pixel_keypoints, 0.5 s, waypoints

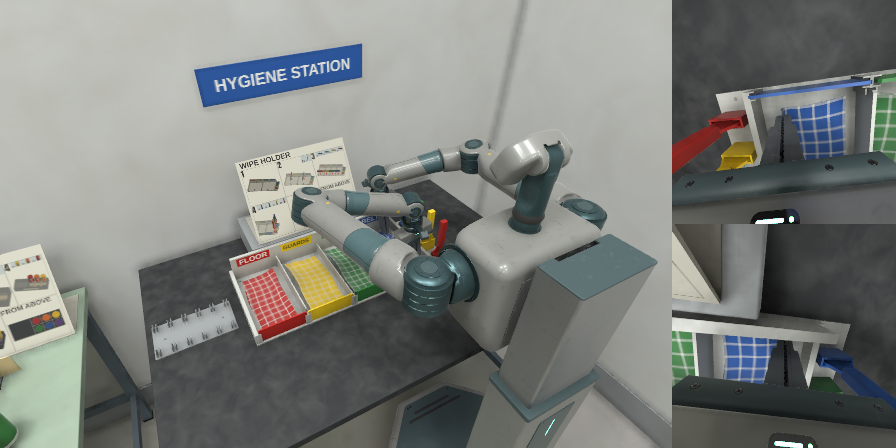R 198 24 1555, 19 74 65, 88 -42 23, 2. L 290 132 1405, 19 74 64, -88 42 -23, 2. Base. Camera 982, -4 -80 -60

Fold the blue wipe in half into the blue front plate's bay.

R545474502547509503550508501 L577518502577554503579552501
